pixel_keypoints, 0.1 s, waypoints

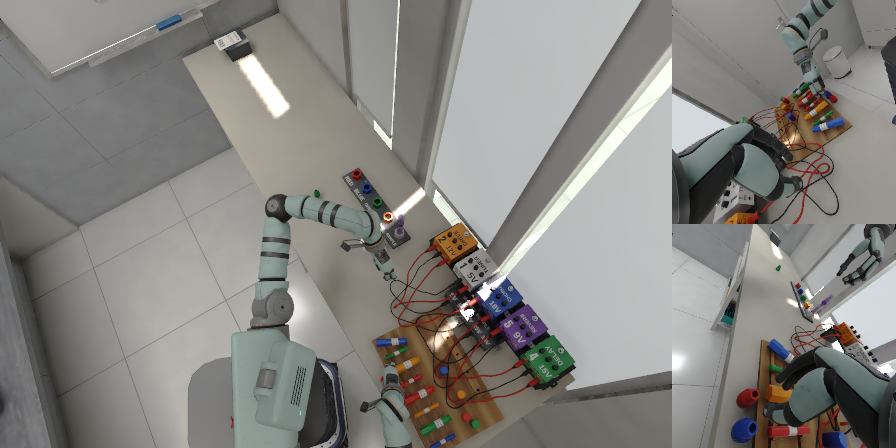R 164 481 1350, 8 42 90, 13 -90 41, 27, tips 13 19 105, 18 59 105, 4 59 105. L 146 150 1344, 8 42 90, -61 -69 38, 20, tips 12 -23 104, 18 -55 105, 3 -56 105. Base. Camera 1509, -8 -42 -90

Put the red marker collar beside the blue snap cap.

R548722513547738513548719510t501501500i500501500m500500500 L546550500541561502551580499t500501500i500500500m500499500 B500500500
